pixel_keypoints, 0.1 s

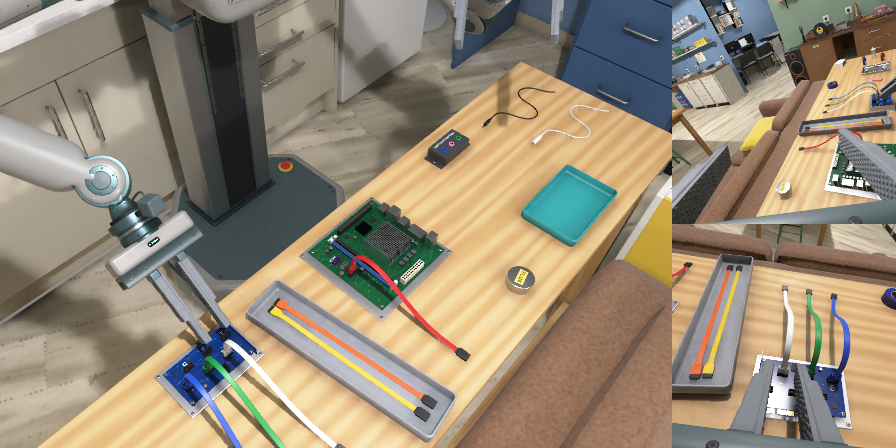R -182 152 869, 55 82 16, -68 56 -47, 25. L 258 -286 897, -17 92 -36, -94 -5 32, 128. Camera 832, 2 -64 -77

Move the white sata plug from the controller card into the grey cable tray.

R339581507398663506375692506 L672136500618223500719215500
